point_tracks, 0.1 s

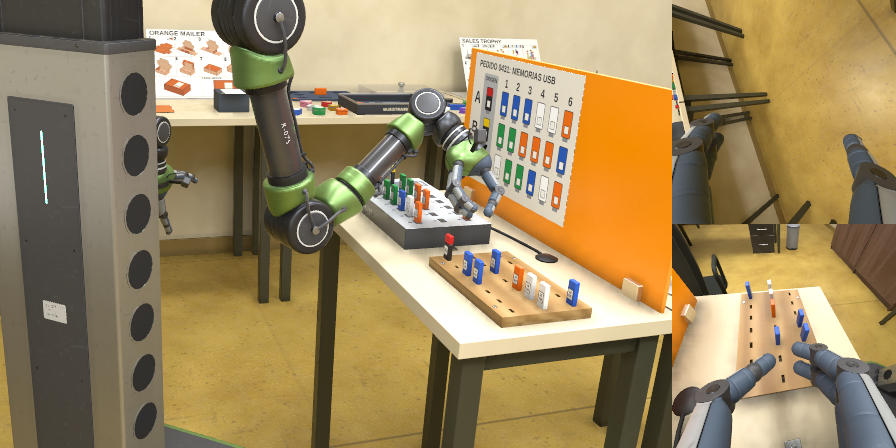R 263 -28 1373, 8 84 -53, -97 -7 -24, 18, tips 0 -18 146, 12 17 147, -12 17 146. L -398 -53 1892, 24 46 85, -30 87 -39, 126, tips 0 75 145, 12 -74 147, -12 -74 147. Base. Camera 1263, 5 -95 -31
0: (466.8, 155.9, 1.437)
1: (487.2, 208.4, 1.377)
2: (468.4, 206.9, 1.368)
3: (0.000, -0.018, 0.146)
4: (0.012, 0.017, 0.147)
5: (-0.012, 0.017, 0.146)
10: (157.1, 178.1, 1.789)
11: (167.1, 227.5, 1.864)
12: (188.8, 177.8, 1.920)
13: (0.000, 0.075, 0.145)
14: (0.012, -0.074, 0.147)
15: (-0.012, -0.074, 0.147)
base: (0.000, 0.000, 0.000)

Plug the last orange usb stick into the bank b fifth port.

0: (485.4, 168.1, 1.371)
1: (507.8, 223.6, 1.311)
2: (488.1, 222.2, 1.302)
